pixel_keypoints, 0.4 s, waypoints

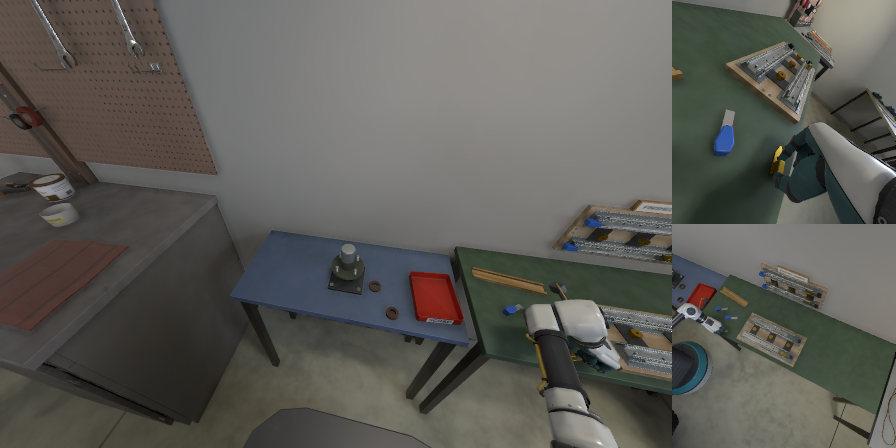R 649 361 617, 1 77 64, 98 12 -15, 4, tips 14 33 124, 18 62 125, 7 43 70, -10 40 63, -21 39 56. Base. Camera 698, 0 -77 -64

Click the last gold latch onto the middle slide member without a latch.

R776655464737686467744688470t504528488i503471487m500500496r500500496l500501497 B500499500
